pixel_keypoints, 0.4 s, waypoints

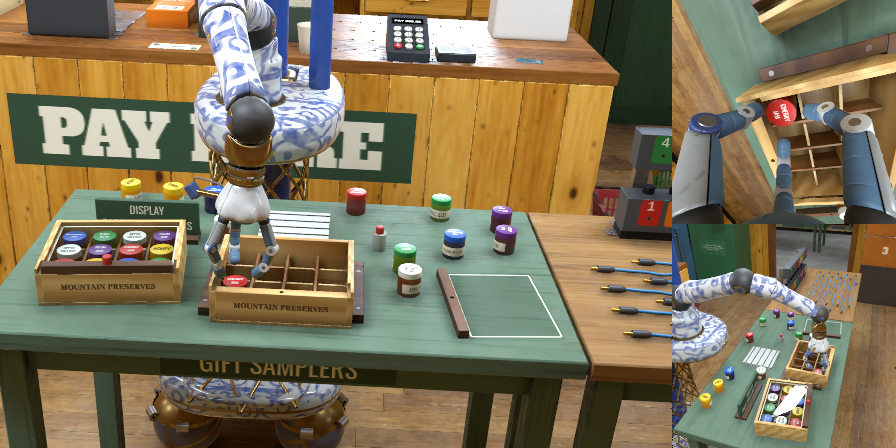R -164 69 1410, -12 92 37, 71 -18 68, 51, tips 0 -35 146, 28 17 146, -29 16 147. Base. Camera 760, 4 -90 -43

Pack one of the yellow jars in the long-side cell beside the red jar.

R389415523365519525404509521t500501500i501500500m499500500 B500500500
